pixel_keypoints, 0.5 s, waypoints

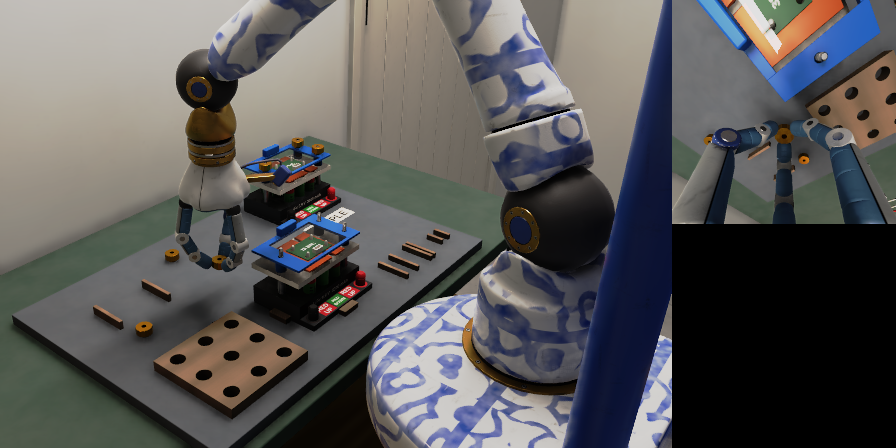R -160 45 1009, -2 87 49, -27 47 -84, 17, tips 0 -16 147, 15 8 146, -15 9 146. Base. Camera 630, 2 -88 -48

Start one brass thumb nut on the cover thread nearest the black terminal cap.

R436376468435496462442506477t500508496i490494495m511493494 B500500500
